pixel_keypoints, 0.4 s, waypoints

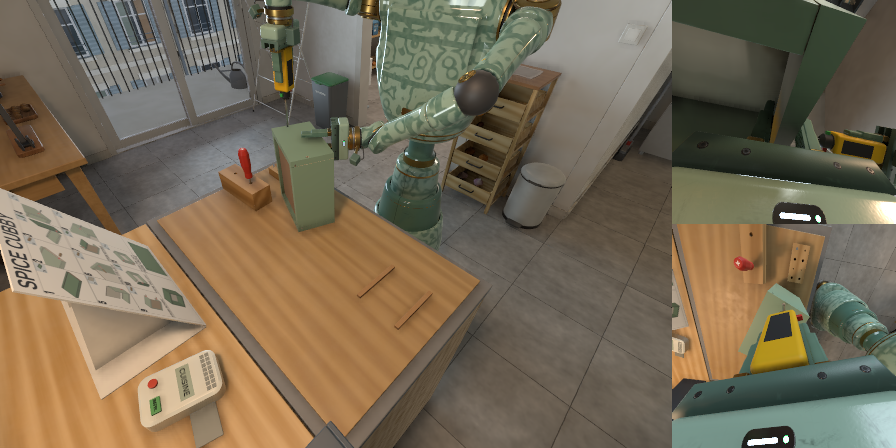R -138 -399 861, -2 73 68, 41 -61 68, 42. L -86 -237 917, -100 5 -5, -1 -73 -68, 27. Base. Camera 704, -1 -73 -68

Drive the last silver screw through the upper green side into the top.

R439188499439270504448262495 L514372501472359494473389507 B500500500
